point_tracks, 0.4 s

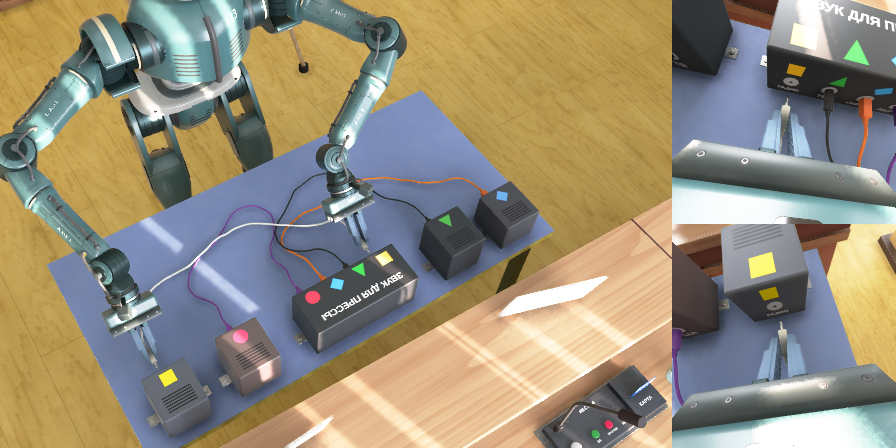R -398 273 1721, 31 89 32, -84 42 -34, 10. L 58 35 1902, 32 89 33, -84 43 -33, 10. Base. Camera 1639, 4 -57 -82
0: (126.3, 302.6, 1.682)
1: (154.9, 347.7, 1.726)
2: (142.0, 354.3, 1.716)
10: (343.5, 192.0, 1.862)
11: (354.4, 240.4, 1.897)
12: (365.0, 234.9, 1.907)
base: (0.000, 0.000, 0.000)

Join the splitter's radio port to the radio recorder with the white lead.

0: (130.2, 307.4, 1.678)
1: (157.2, 353.3, 1.720)
2: (148.6, 357.9, 1.713)
10: (346.9, 197.8, 1.859)
11: (359.2, 245.4, 1.896)
12: (366.2, 241.6, 1.903)
